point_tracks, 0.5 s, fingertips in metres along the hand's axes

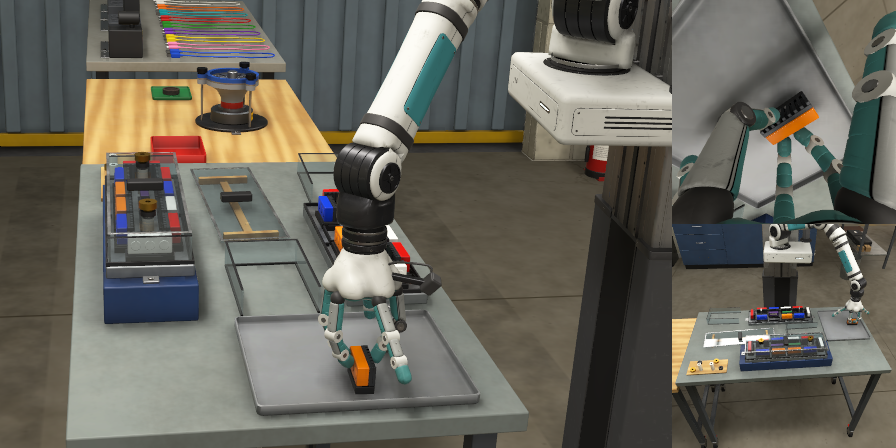R 31 174 1518, -4 96 28, -99 1 -17, 26, tips 0 -22 147, 113 -37 129, 12 17 148, -12 17 147, -112 -37 129. Base. Camera 1583, 5 -94 -35
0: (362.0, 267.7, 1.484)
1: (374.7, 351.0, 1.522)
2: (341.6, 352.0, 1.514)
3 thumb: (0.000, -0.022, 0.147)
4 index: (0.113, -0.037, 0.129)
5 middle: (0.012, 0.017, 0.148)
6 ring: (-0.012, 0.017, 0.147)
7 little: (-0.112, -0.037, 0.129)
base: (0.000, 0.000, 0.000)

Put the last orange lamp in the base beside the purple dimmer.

0: (362.9, 249.0, 1.477)
1: (369.4, 333.3, 1.513)
2: (348.6, 333.9, 1.509)
3 thumb: (0.000, -0.003, 0.137)
4 index: (0.101, -0.033, 0.139)
5 middle: (0.004, 0.003, 0.139)
6 ring: (-0.004, 0.003, 0.138)
7 little: (-0.101, -0.033, 0.139)
